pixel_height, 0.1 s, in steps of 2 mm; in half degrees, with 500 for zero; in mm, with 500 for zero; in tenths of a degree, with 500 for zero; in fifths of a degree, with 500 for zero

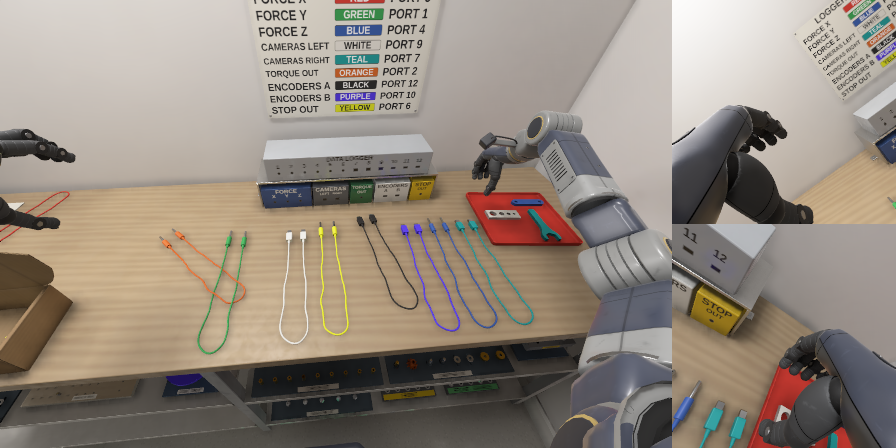R 411 440 616, 0 100 0, 2 0 100, 60, tips 15 9 124, 21 84 125, 4 85 125, -12 85 122, -28 87 109. L -395 223 301, 6 76 64, -7 64 -76, 80, tips 15 1 124, 21 -94 126, 4 -94 125, -13 -94 122, -27 -94 107. Base. Head -5 44. Camera 1470, 0 70 72, 100 0 0

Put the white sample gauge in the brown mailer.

R481182516500500500501t500500500i500500500m500500500r500500500 L052188623500500500501t500500500i500500500m500500500r500500500l500498500 B502456499 E499500
